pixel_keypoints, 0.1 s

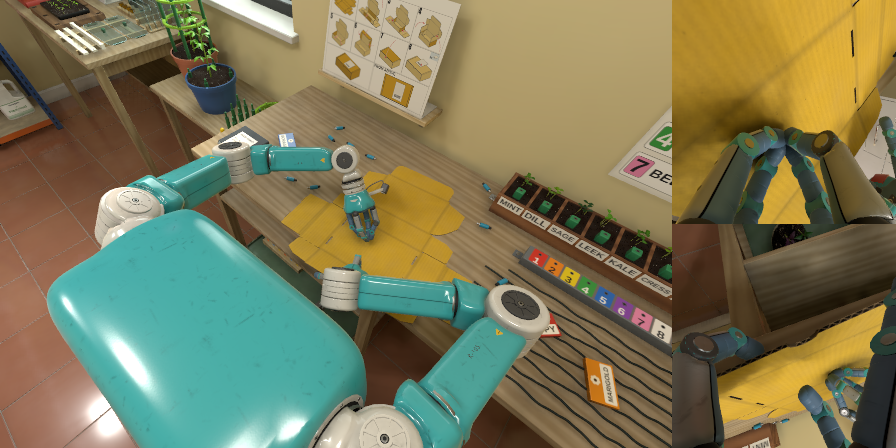R 50 139 792, 19 11 97, 15 -99 8, 43, tips 0 -30 113, 97 0 108, 0 27 111, -96 0 109. L 85 32 885, 28 93 25, 88 -15 -45, 1, tips 0 8 124, 6 0 123, 0 -6 123, -9 0 124. Base. Camera 733, 3 -61 -79

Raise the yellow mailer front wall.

R514583485520592489522562486t500505498i500500500m500501500r500500500 L518458509532519511528520507t500499500i498500499m500501500r503500499 B500500500
